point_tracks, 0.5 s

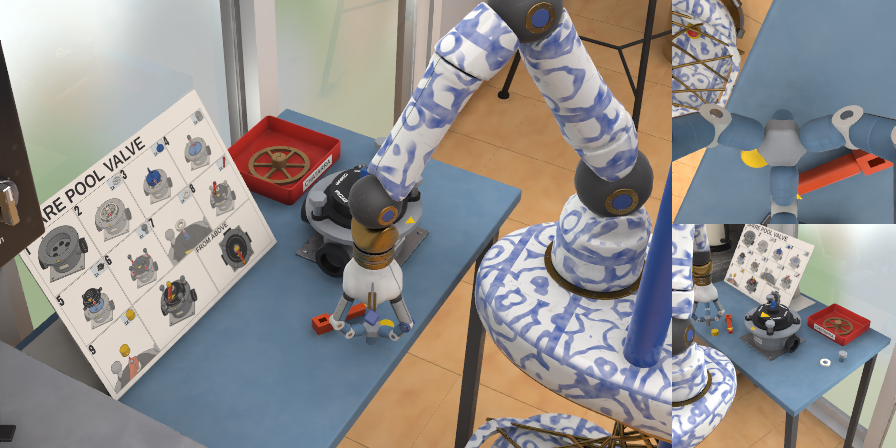R 54 160 1596, 0 76 65, -84 -35 41, 24, tips 0 -22 132, 17 9 132, -16 10 132. Base. Camera 1195, 0 -76 -64
0: (372.1, 270.5, 1.518)
1: (382.6, 333.9, 1.587)
2: (357.8, 322.5, 1.605)
3: (0.000, -0.022, 0.132)
4: (0.017, 0.009, 0.132)
5: (-0.016, 0.010, 0.132)
base: (0.000, 0.000, 0.000)

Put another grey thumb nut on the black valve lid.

0: (374.9, 230.5, 1.524)
1: (382.3, 288.1, 1.605)
2: (364.0, 291.8, 1.599)
3: (0.000, -0.015, 0.129)
4: (0.009, 0.005, 0.127)
5: (-0.008, 0.004, 0.126)
